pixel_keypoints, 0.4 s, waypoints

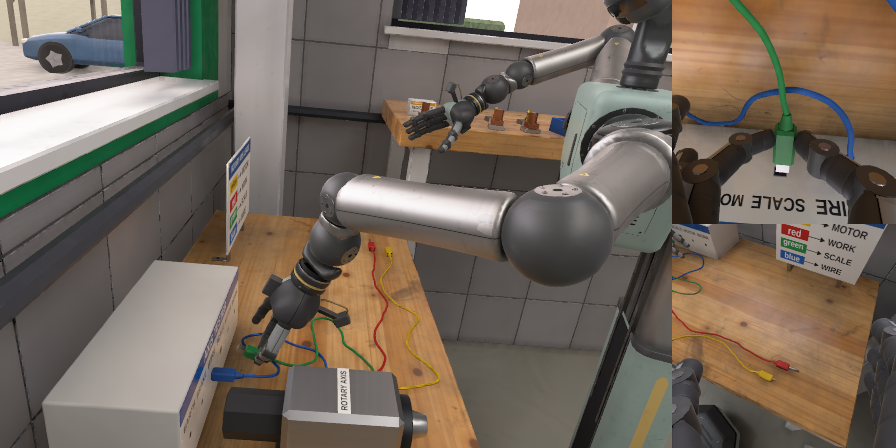R 242 -229 1286, -80 59 -10, -44 -47 77, 126, tips 0 -75 145, 23 74 147, 0 74 147, -23 74 147. L -121 208 795, -51 79 34, -1 39 -92, 12, tips 0 16 143, 23 -78 145, 0 -13 145, -23 -78 145. Base. Camera 555, 9 -93 -37

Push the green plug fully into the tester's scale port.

R624333500 L444598493424691508426681494t500482493i500500500m500528485r500500500 B500500500
